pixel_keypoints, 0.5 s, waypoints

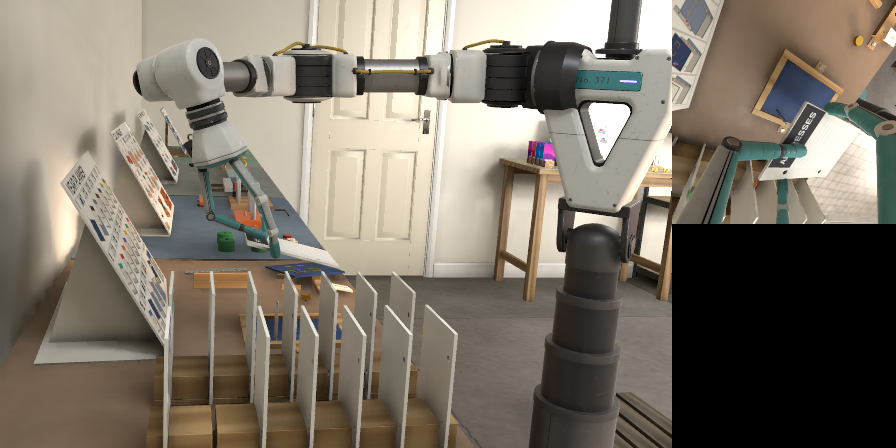R -134 37 1142, 28 93 25, 94 -32 12, 89, tips 0 24 184, 57 30 202, -56 30 202. Base. Camera 1222, 6 -98 -19

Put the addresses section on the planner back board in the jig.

R386511540400623545449578538t500499500i491498500m509498500 B500500500
